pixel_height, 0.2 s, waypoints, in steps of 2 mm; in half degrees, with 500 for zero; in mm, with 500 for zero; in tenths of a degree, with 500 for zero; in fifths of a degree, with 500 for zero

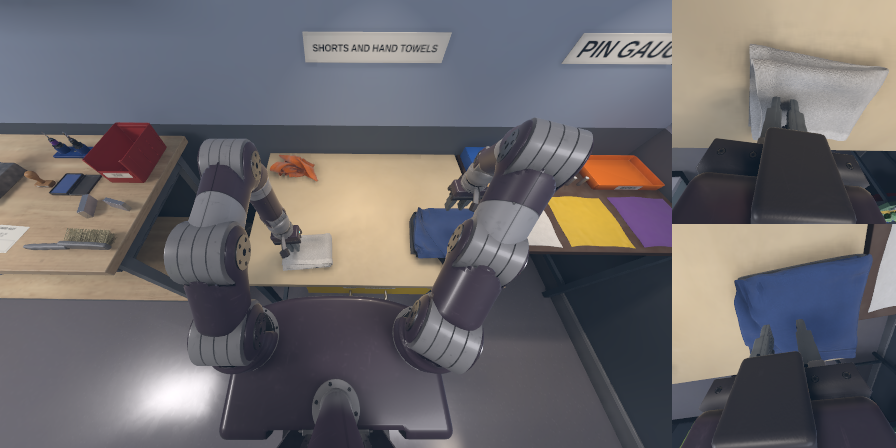R 414 632 470, 5 99 10, 100 -5 1, 34. L -158 772 377, 14 99 0, 99 -14 1, 12. Base. Head 0 58. Camera 1606, 0 85 53, 100 0 0

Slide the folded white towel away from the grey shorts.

R453205487 L294247414500500500500 B500500500
